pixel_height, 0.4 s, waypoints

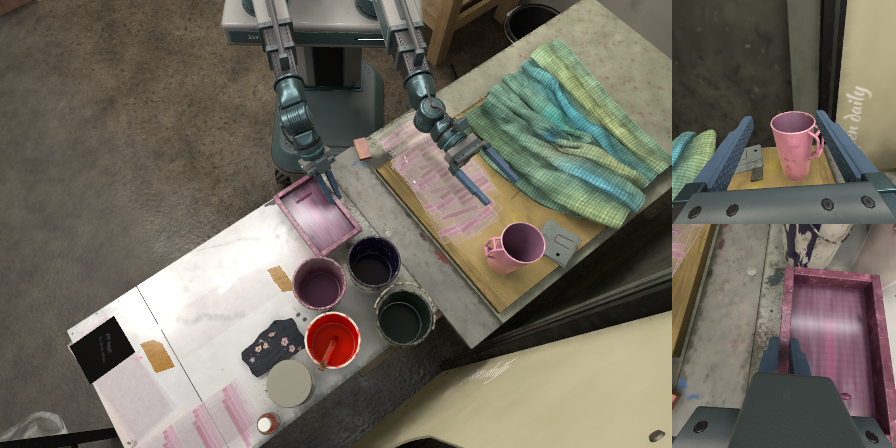R -18 1089 502, 36 80 -49, -81 0 -59, 13. L 356 912 439, 61 5 -79, -79 -1 -61, 80. Camera 1153, -1 93 36, 100 1 0

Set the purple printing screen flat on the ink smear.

R333198051500500500487 L497190229500500500500
